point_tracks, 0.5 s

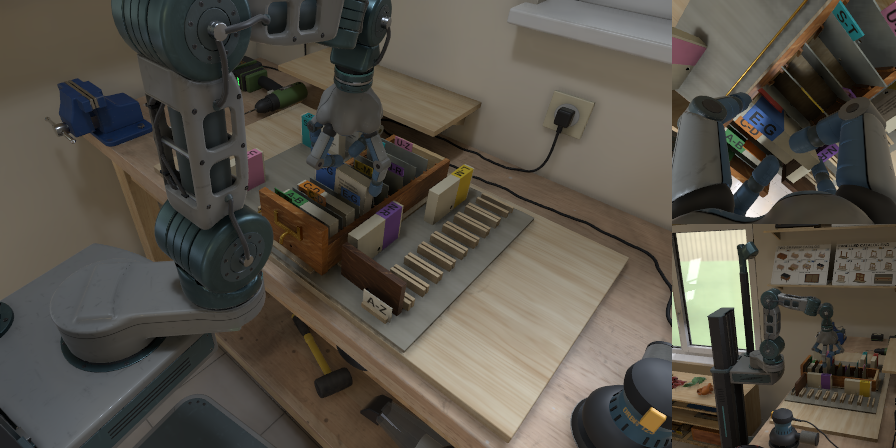R 16 -100 809, -6 72 69, 72 51 -47, 119, tips 0 -69 159, 21 0 124, 0 70 159, -21 0 124. Base. Camera 604, 2 -76 -65
0: (349.6, 106.1, 0.726)
1: (316.1, 149.9, 0.841)
2: (373.7, 185.4, 0.776)
3: (0.000, -0.069, 0.159)
4: (0.021, 0.000, 0.124)
5: (0.000, 0.070, 0.159)
6: (-0.021, 0.000, 0.124)
base: (0.000, 0.000, 0.000)

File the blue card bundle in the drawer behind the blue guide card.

0: (343.7, 122.5, 0.754)
1: (317.2, 167.5, 0.864)
2: (367.1, 196.3, 0.801)
3: (0.000, -0.054, 0.159)
4: (0.021, 0.000, 0.125)
5: (0.000, 0.050, 0.159)
6: (-0.021, 0.000, 0.125)
